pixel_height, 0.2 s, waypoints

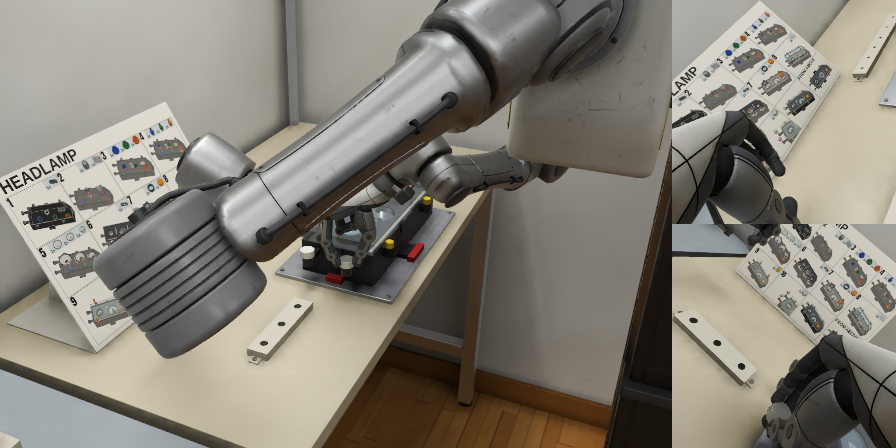R 15 611 1038, 0 100 0, -97 0 25, 15, tips 16 35 134, 24 66 135, 8 67 135, -11 46 60. L -203 551 897, 0 100 0, 59 0 -81, 13, tips 16 -30 122, 18 -72 123, 7 -47 80, -11 -44 71. Base. Camera 694, 0 47 88, 100 1 0

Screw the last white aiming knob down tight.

R347256082500537499485t503539481i497477490m498480490r500500500 L200270143500501500499t500500500i500500500m500500499r500500499 B500500500
